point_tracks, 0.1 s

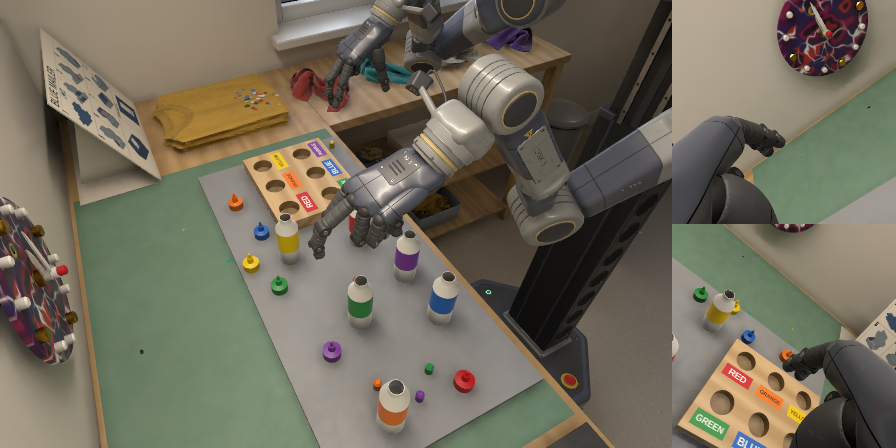R 49 -263 911, 2 70 71, -89 33 -30, 96, tips 15 -12 123, 23 106 124, 6 106 125, -10 40 66, -21 39 60. L 30 17 587, -19 72 66, 89 -16 43, 96, tips 15 12 123, 23 -106 124, 6 -106 125, -10 -40 66, -21 -39 60. Base. Camera 731, -1 -70 -71
0: (360.6, 32.7, 0.825)
1: (384.0, 85.5, 0.928)
2: (333.5, 99.6, 0.893)
3: (0.015, -0.012, 0.123)
4: (0.023, 0.106, 0.124)
5: (0.006, 0.106, 0.125)
6: (-0.010, 0.040, 0.066)
7: (-0.021, 0.039, 0.060)
10: (382.2, 160.7, 0.507)
11: (395.0, 228.6, 0.611)
12: (317.3, 243.7, 0.562)
13: (0.015, 0.012, 0.123)
14: (0.023, -0.106, 0.124)
15: (0.006, -0.106, 0.125)
16: (-0.010, -0.040, 0.066)
17: (-0.021, -0.039, 0.060)
base: (0.000, 0.000, 0.000)

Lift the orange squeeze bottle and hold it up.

0: (360.6, 32.8, 0.825)
1: (384.0, 85.6, 0.928)
2: (333.5, 99.6, 0.893)
10: (384.2, 194.9, 0.496)
11: (392.7, 256.0, 0.604)
12: (313.8, 271.8, 0.552)
